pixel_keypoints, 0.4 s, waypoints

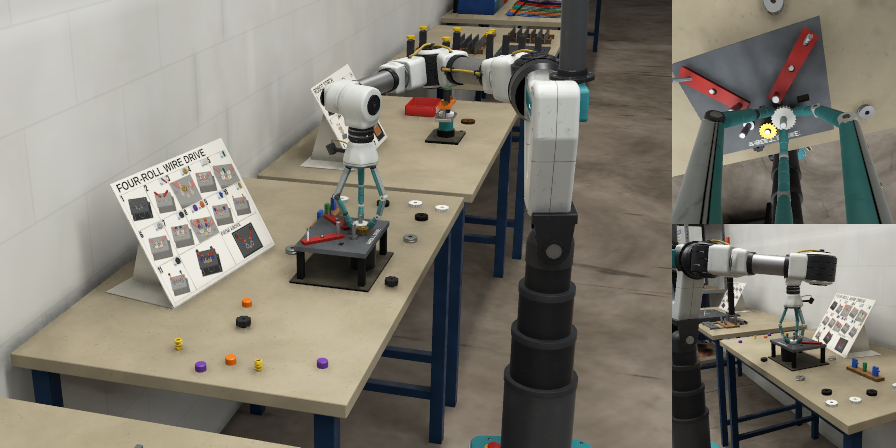R 58 -3 2348, 0 94 35, 89 -17 43, 33, tips 0 -23 199, 19 11 199, -20 11 199. Base. Camera 927, -1 -94 -35

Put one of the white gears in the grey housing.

R524418498512492497535486499t500495500i505503500m496503500 B500500500
